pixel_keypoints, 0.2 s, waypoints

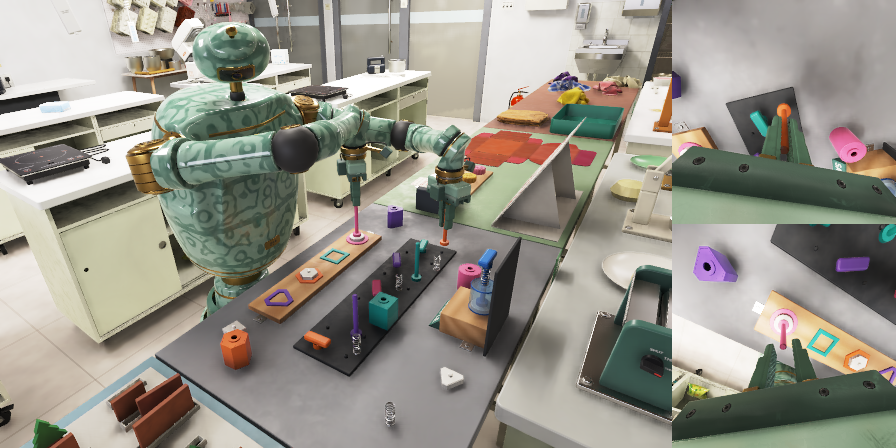R 53 -68 1164, 5 89 46, 10 45 -89, 23. L 284 -2 1104, 5 89 45, 46 38 -80, 9. Base. Camera 616, -5 -89 -46

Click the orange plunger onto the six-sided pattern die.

R512391476511447490514463464 L598426486599494490593490484 B500500500
